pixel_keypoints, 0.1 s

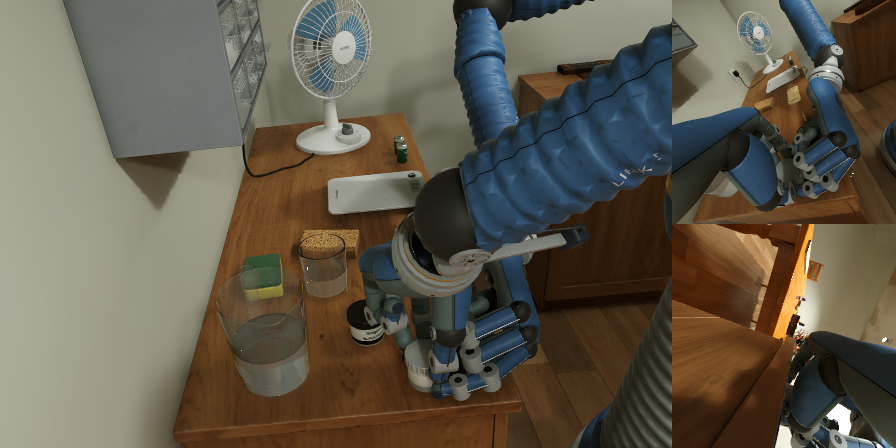R 133 197 761, -84 51 -17, 42 42 -80, 23, tips 27 41 198, 28 109 199, 11 72 101, -19 69 90. L 118 163 736, 10 87 49, 29 45 -85, 48, tips 27 -36 198, 42 -111 200, 11 -110 199, -18 -65 98. Camera 578, -10 -86 -50

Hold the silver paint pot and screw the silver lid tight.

R663642500589703491601721508t502521495i503479494m500500500r500500500 L586574499595705509582664493t501483496i499509498m500507498r500499496
